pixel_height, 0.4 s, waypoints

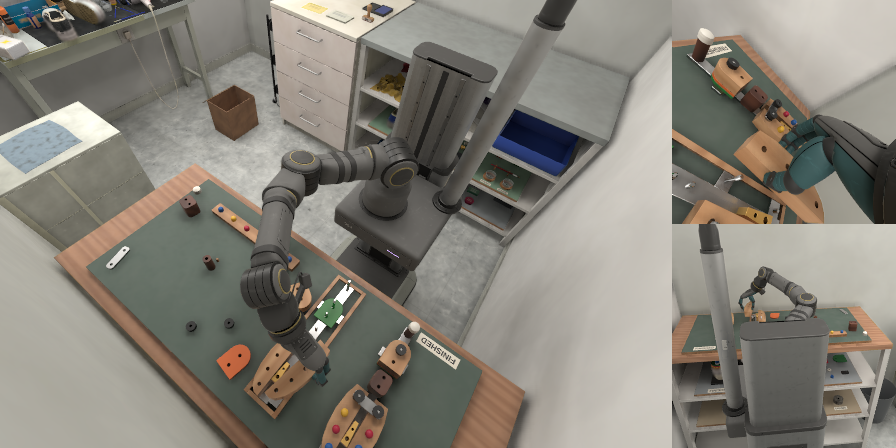R -5 660 128, -4 100 -5, 69 -1 -73, 33, tips 12 16 104, 18 60 105, 3 62 106. Base. Camera 773, 5 82 57, 100 -7 0

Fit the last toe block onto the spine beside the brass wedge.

R300360107500479502485t501523494i499487497m500491497
